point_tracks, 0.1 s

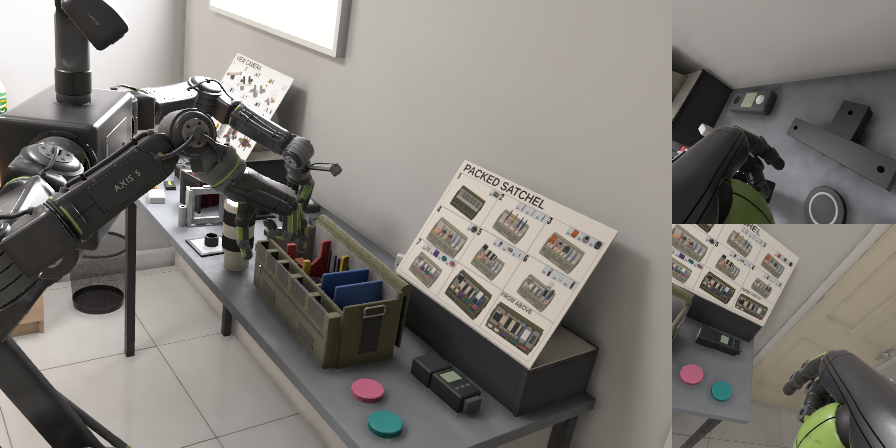R -92 36 1060, 5 91 42, 98 -13 17, 45, tips 15 6 124, 15 87 125, 6 44 74, -10 40 66, -21 39 60. L -98 -33 1950, -18 91 36, -18 33 -93, 47, tips 15 -5 124, 15 -89 125, 6 -44 74, -10 -40 66, -21 -39 59. Base. Camera 814, 12 -92 -38
0: (266.7, 172.3, 1.010)
1: (252.4, 249.8, 1.054)
2: (294.9, 244.0, 1.065)
3: (0.015, 0.006, 0.124)
4: (0.015, 0.087, 0.125)
5: (0.006, 0.044, 0.074)
6: (-0.010, 0.040, 0.066)
7: (-0.021, 0.039, 0.060)
10: (307.1, 170.3, 1.907)
11: (297.0, 214.8, 1.919)
12: (302.5, 207.2, 1.981)
13: (0.015, -0.005, 0.124)
14: (0.015, -0.089, 0.125)
15: (0.006, -0.044, 0.074)
16: (-0.010, -0.040, 0.066)
17: (-0.021, -0.039, 0.059)
base: (0.000, 0.000, 0.000)

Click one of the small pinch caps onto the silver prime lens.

0: (266.6, 172.2, 1.009)
1: (252.2, 249.7, 1.054)
2: (295.0, 243.9, 1.065)
3: (0.015, 0.005, 0.124)
6: (-0.010, 0.040, 0.065)
7: (-0.022, 0.039, 0.060)
10: (305.2, 183.9, 1.921)
11: (295.6, 228.0, 1.934)
12: (301.3, 219.9, 1.996)
13: (0.015, -0.004, 0.124)
14: (0.015, -0.090, 0.125)
15: (0.006, -0.043, 0.073)
16: (-0.010, -0.040, 0.065)
